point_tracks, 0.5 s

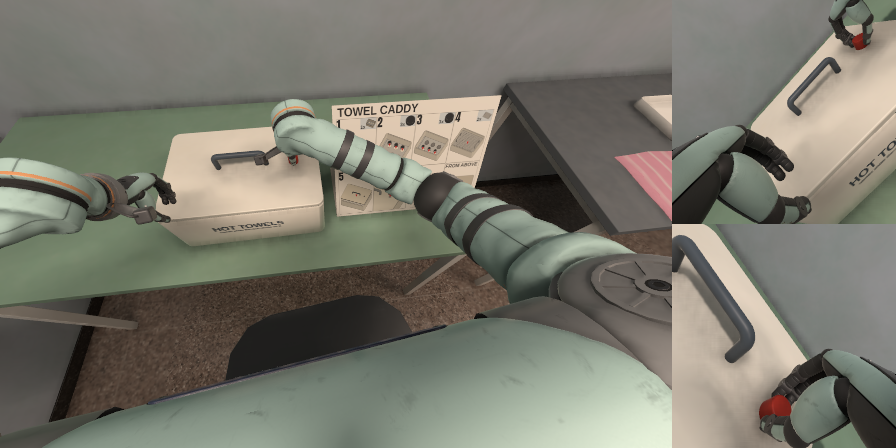R -113 -171 605, 0 42 91, -32 -86 39, 16, tips 13 24 104, 17 53 105, 4 54 105. L -327 -30 459, -2 47 88, 14 87 -47, 29, tips 13 -19 104, 18 -60 105, 3 -60 105. Base. Camera 1404, 2 -47 -88
0: (281.2, 117.6, 0.496)
1: (292.5, 161.5, 0.598)
2: (289.0, 150.8, 0.612)
3: (0.013, 0.024, 0.104)
4: (0.017, 0.053, 0.105)
5: (0.004, 0.054, 0.105)
10: (116.9, 165.1, 0.353)
11: (163.6, 218.6, 0.447)
12: (168.4, 197.5, 0.470)
13: (0.013, -0.019, 0.104)
14: (0.018, -0.060, 0.105)
15: (0.003, -0.060, 0.105)
base: (0.000, 0.000, 0.000)

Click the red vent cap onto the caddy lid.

0: (281.1, 116.0, 0.494)
1: (291.8, 158.2, 0.599)
2: (289.8, 152.0, 0.607)
3: (0.015, 0.047, 0.096)
4: (0.017, 0.039, 0.100)
5: (0.004, 0.044, 0.102)
10: (117.2, 164.9, 0.353)
11: (163.8, 218.4, 0.448)
12: (168.6, 197.3, 0.470)
